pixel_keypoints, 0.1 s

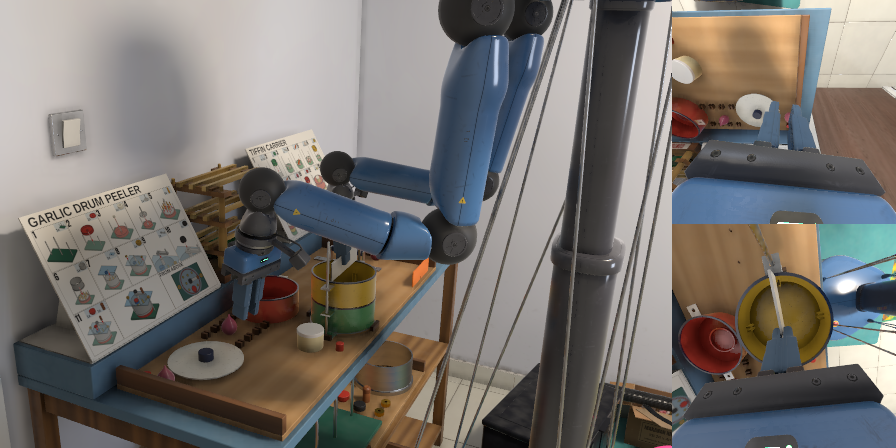R 17 77 1505, 6 88 47, 91 15 -39, 2. L -157 147 1138, -17 90 40, -59 23 -77, 16. Base. Camera 1480, 3 -95 -30

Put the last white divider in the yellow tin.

R503482501503549499508551501 B500500500
